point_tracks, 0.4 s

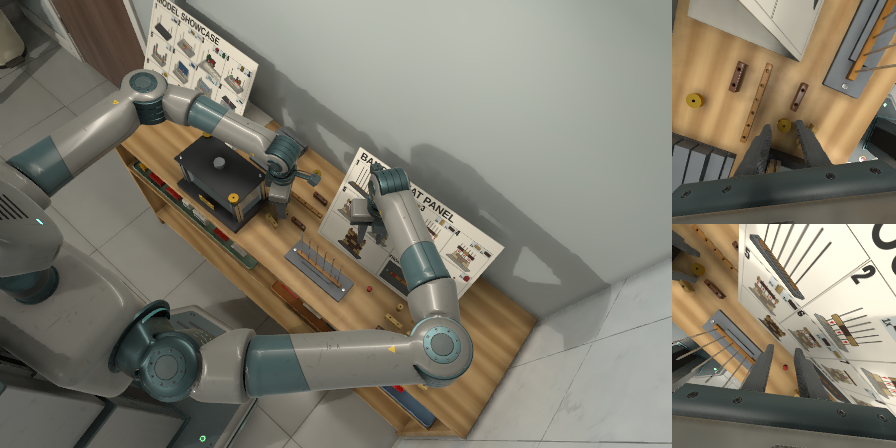R 86 37 1112, -9 44 89, 100 4 7, 36. L -150 -49 1246, -9 45 89, -16 88 -45, 44. Base. Camera 1141, 9 -44 -89
0: (376.5, 216.2, 1.005)
1: (357.7, 236.8, 1.110)
2: (379.2, 237.7, 1.114)
10: (282.3, 184.2, 1.139)
11: (280.7, 215.6, 1.232)
12: (285.5, 196.7, 1.261)
base: (0.000, 0.000, 0.000)

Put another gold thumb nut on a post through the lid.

0: (376.5, 216.2, 1.005)
1: (357.7, 236.8, 1.110)
2: (379.2, 237.6, 1.114)
10: (281.8, 188.8, 1.159)
11: (280.3, 219.2, 1.252)
12: (285.0, 200.5, 1.281)
